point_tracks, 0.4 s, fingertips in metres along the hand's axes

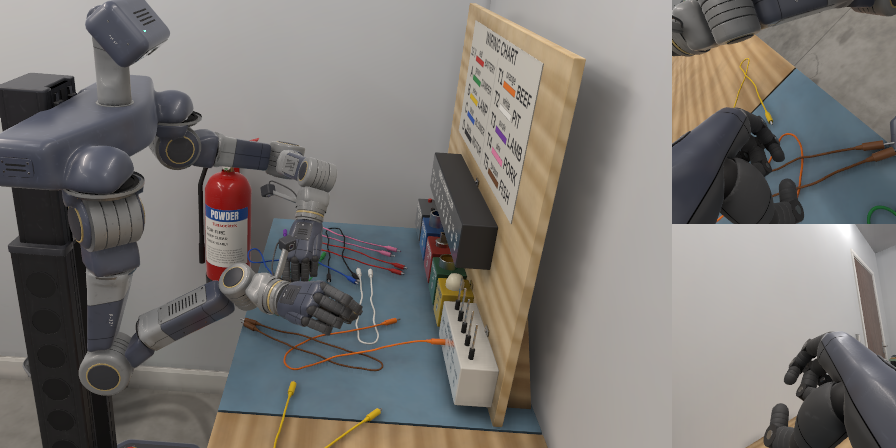R 41 152 1012, 90 43 -2, 13 -33 -94, 11, tips 17 28 106, 18 66 108, 6 43 75, -10 40 66, -22 39 59. L -90 127 1319, -6 90 43, 21 -41 89, 10, tips 18 -29 106, 18 -64 108, 6 -43 74, -10 -40 66, -21 -39 60. Base. Camera 786, 7 -91 -41
0: (293.8, 284.7, 1.014)
1: (358.8, 318.4, 1.026)
2: (362.1, 314.8, 0.997)
3 thumb: (0.017, 0.028, 0.106)
4 index: (0.018, 0.066, 0.108)
5 middle: (0.006, 0.043, 0.075)
6 ring: (-0.010, 0.040, 0.066)
7 little: (-0.022, 0.039, 0.059)
10: (294.2, 232.2, 1.267)
11: (294.5, 279.5, 1.332)
12: (290.8, 286.4, 1.305)
13 thumb: (0.018, -0.029, 0.106)
14 index: (0.018, -0.064, 0.108)
15 middle: (0.006, -0.043, 0.074)
16 ring: (-0.010, -0.040, 0.066)
17 little: (-0.021, -0.039, 0.060)
base: (0.000, 0.000, 0.000)

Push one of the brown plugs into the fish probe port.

0: (292.0, 285.4, 1.008)
1: (357.6, 318.8, 1.020)
2: (360.9, 315.3, 0.991)
5 middle: (0.006, 0.044, 0.075)
7 little: (-0.021, 0.039, 0.059)
10: (273.4, 253.7, 1.288)
11: (275.1, 299.7, 1.351)
12: (268.7, 306.4, 1.326)
14 index: (0.018, -0.064, 0.107)
